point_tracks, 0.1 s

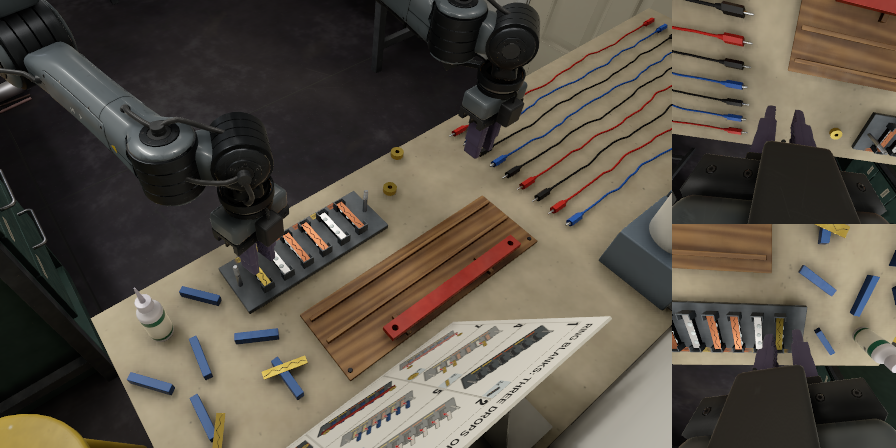R -114 48 729, -2 63 78, -64 59 -49, 22. L 248 -137 863, 0 61 80, -80 48 -36, 22. Base. Camera 710, 0 -60 -80
0: (247.5, 201.8, 0.636)
1: (267.2, 247.3, 0.739)
2: (246.7, 265.1, 0.719)
10: (495.8, 87.0, 0.768)
11: (469.7, 149.0, 0.856)
12: (486.5, 138.9, 0.871)
base: (0.000, 0.000, 0.000)

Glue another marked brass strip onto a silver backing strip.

0: (257.6, 214.8, 0.620)
1: (271.2, 260.2, 0.723)
2: (255.8, 281.5, 0.698)
10: (496.1, 87.0, 0.767)
11: (470.0, 149.0, 0.855)
12: (486.8, 138.9, 0.870)
